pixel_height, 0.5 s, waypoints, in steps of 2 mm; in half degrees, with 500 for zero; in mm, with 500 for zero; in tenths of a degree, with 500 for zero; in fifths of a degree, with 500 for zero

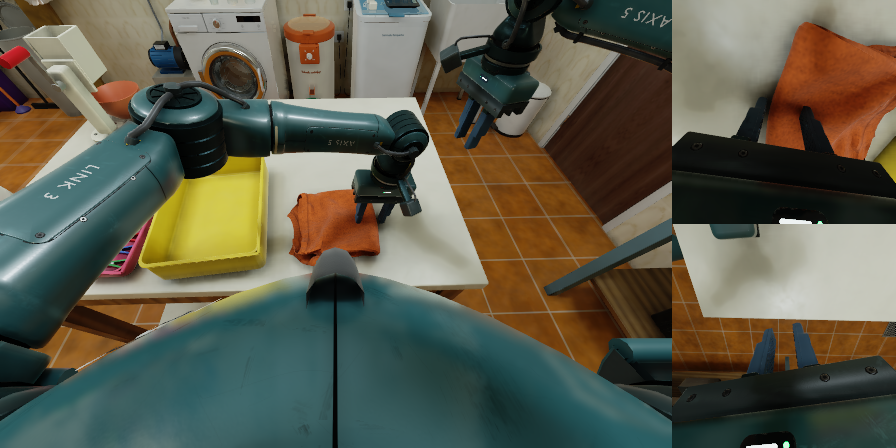R 245 291 404, -1 100 0, -28 0 96, 24. L 77 450 334, -14 99 -2, -98 -14 -11, 44. Base. Head 0 55. Camera 1355, 0 82 57, 100 0 0

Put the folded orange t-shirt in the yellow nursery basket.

R466135532500500500500 L369218449501500499500 B500500500 E500500
